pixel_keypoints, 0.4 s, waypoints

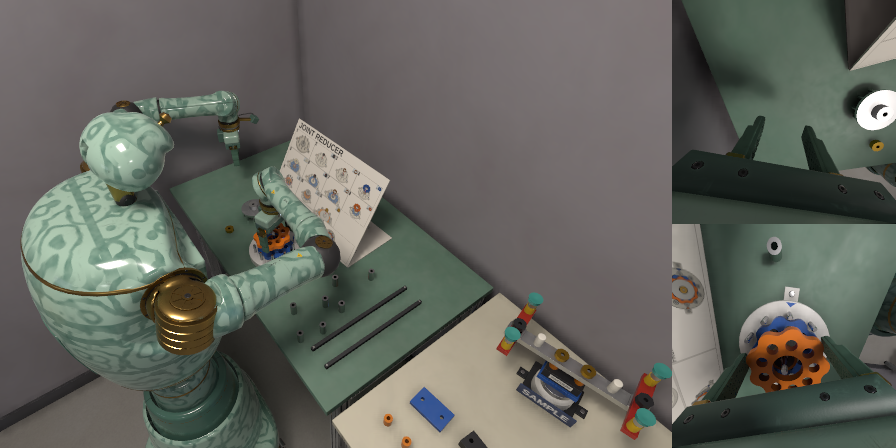R -175 40 1262, 1 71 71, -55 60 -59, 99. L -352 -235 1485, 0 70 71, 20 69 -69, 52. Base. Camera 1002, 0 -71 -71

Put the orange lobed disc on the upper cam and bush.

R439473506453502502430534506 L394355499401408500400391500 B500500500
